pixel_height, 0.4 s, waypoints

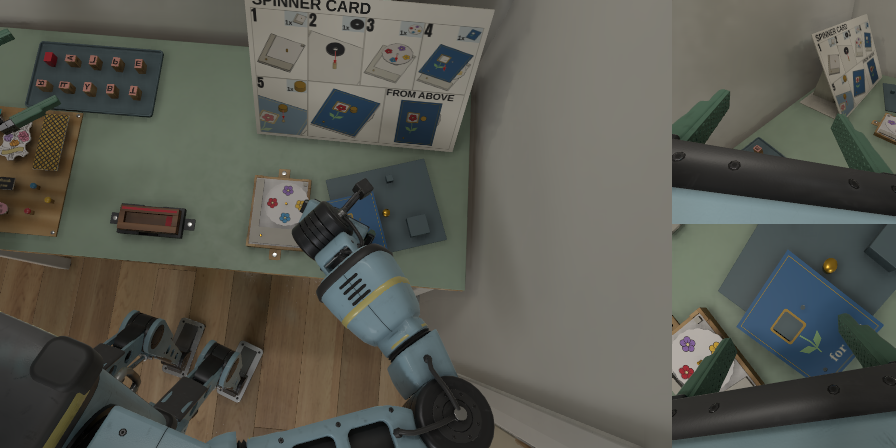R 12 887 197, 16 94 29, 88 0 -47, 110. L -489 673 395, 78 18 61, 55 28 -79, 110. Base. Camera 946, 0 98 21, 100 0 0

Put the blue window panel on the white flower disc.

R351227059530446492500 L027069274 B500500500
